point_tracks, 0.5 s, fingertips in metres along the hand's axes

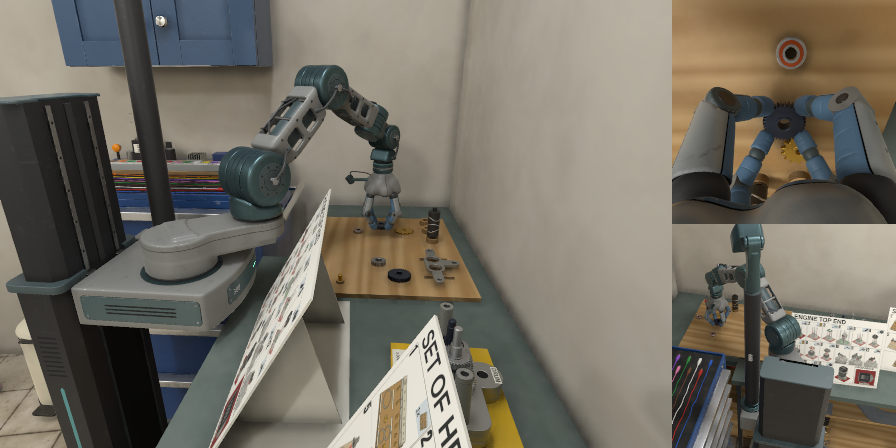R 138 -5 1244, 1 93 36, 78 -23 58, 40, tips 0 -28 157, 29 0 157, 0 31 157, -30 0 156. Base. Camera 1292, 0 -93 -36
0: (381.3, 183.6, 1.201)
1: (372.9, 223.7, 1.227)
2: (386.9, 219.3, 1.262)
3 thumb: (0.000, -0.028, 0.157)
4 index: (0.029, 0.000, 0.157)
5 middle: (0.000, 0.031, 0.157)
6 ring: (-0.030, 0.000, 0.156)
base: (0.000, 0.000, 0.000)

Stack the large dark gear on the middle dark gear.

0: (389.2, 186.3, 1.086)
1: (381.6, 229.9, 1.116)
2: (393.0, 226.1, 1.143)
3 thumb: (0.000, -0.014, 0.151)
4 index: (0.009, 0.000, 0.148)
5 middle: (0.000, 0.008, 0.147)
6 ring: (-0.010, 0.000, 0.147)
